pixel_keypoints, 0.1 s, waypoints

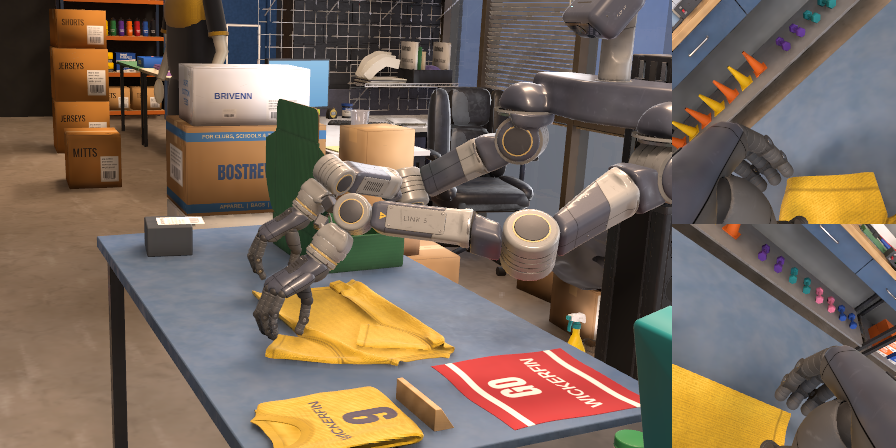R -126 100 1796, -7 96 26, -97 -1 -24, 37, tips 15 21 124, 21 73 125, 4 73 125, -12 74 122, -28 75 109. L -91 184 1529, -5 97 23, 95 -2 31, 37, tips 15 -21 124, 21 -73 126, 4 -73 125, -12 -73 121, -28 -75 109. Base. Camera 1385, 3 -97 -23

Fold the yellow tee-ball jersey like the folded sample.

R440500503448584502424583502t500500500i500500500m500501499r500500500l500500500 L449565500462660500433664502t500500500i500500500m500500500r500500500l500500500 B500500500
